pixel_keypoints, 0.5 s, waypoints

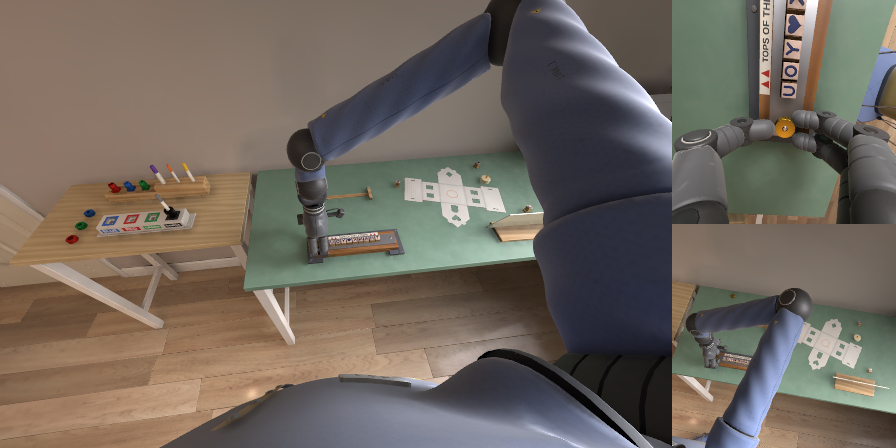R -59 69 806, 0 63 78, 14 77 -62, 20, tips 0 -23 158, 15 19 160, -15 21 161. Base. Camera 1502, 0 -62 -78

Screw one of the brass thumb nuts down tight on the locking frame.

R479495499479524494483534505t500504501i500497499m500494499 B500500500
